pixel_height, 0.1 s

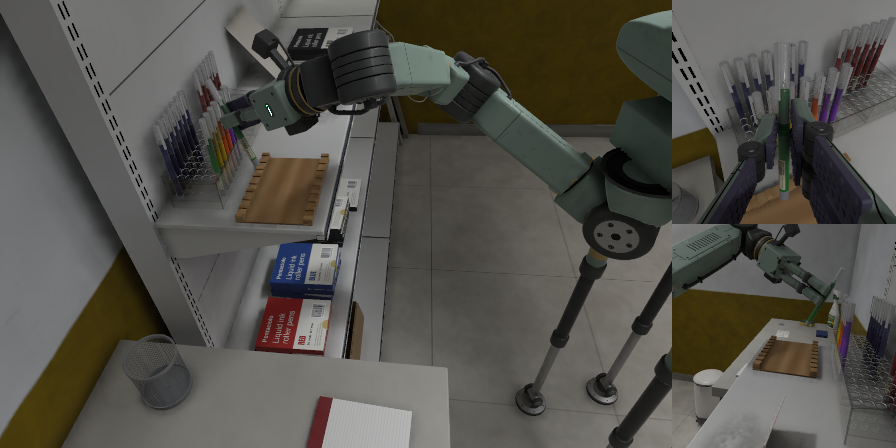R -174 349 627, -76 46 46, 53 4 85, 10. Base. Camera 728, -5 68 74, 100 7 0

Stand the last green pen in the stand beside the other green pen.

R225118383515513515497 B500500500
